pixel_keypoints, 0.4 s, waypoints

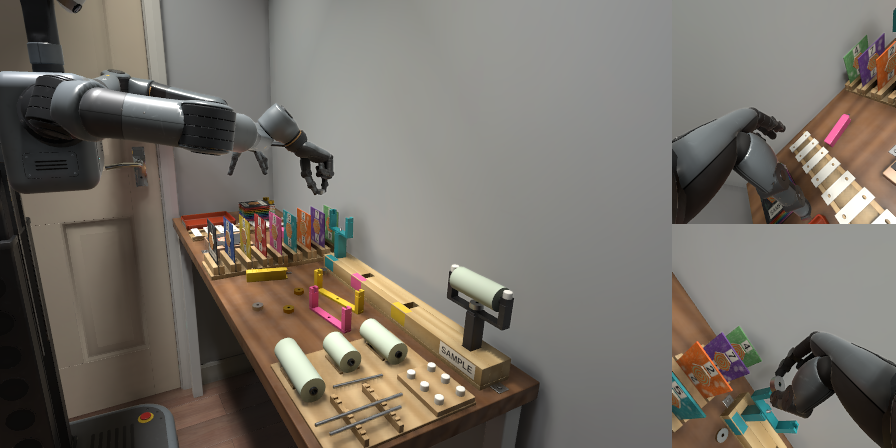R -41 -102 1214, 22 97 12, 75 -24 62, 11, tips 17 26 123, 25 61 125, 6 45 63, -13 42 57. L -309 -185 1517, -1 96 29, -95 8 -30, 96, tips 17 13 122, 29 -106 123, 6 -107 125, -18 -107 121. Base. Camera 476, 2 -96 -29

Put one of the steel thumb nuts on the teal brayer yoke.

R492414470500480475505477471t503512497i499488496m500500500r500500500 L410368500 B500500500
